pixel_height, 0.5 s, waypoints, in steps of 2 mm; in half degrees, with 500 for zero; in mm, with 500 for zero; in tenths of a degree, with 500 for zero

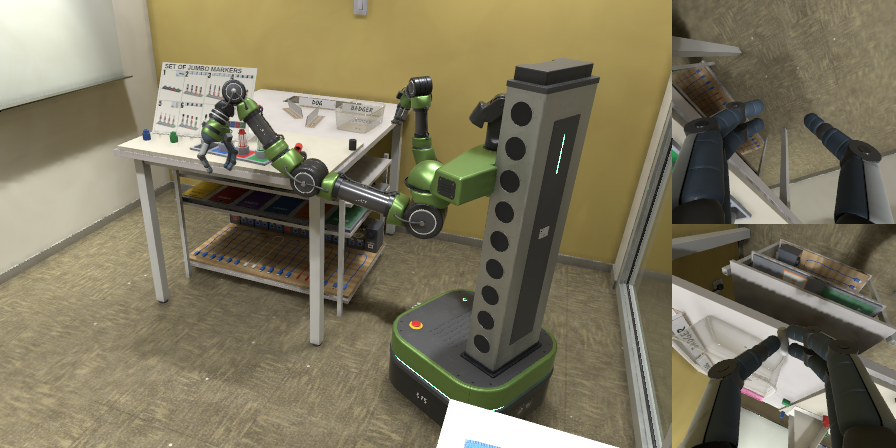R 264 608 2194, -31 88 36, -4 36 -93, 6, tips 0 -12 146, 12 11 147, -12 11 147. L -361 600 1584, 0 100 0, -80 0 -60, 44, tips 0 31 145, 12 -30 146, -12 -30 146. Base. Camera 1437, 1 45 89, 100 -2 0

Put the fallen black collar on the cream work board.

R363112447501457498494t500505498i500495498m500495498 L218166418500500500499t500500500i500501500m500500500 B500500500
